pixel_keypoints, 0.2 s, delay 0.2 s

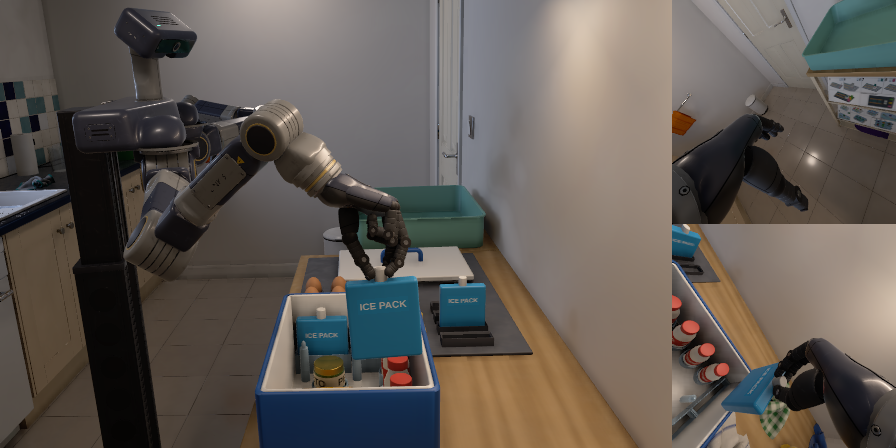R 59 60 820, 18 98 -2, 97 -17 20, 9, tips 15 34 125, 24 58 125, 6 58 126, -10 43 56, -22 41 51. L -389 -199 2057, 4 96 26, -58 24 -78, 96, tips 15 12 123, 21 -106 124, 4 -106 125, -13 -107 122, -28 -104 102. Base. Camera 612, -4 -96 -27

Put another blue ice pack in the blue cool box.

R524516515534644515547639513t501518494i498491496m500490495r500500500l500500500 L384361500 B500500500
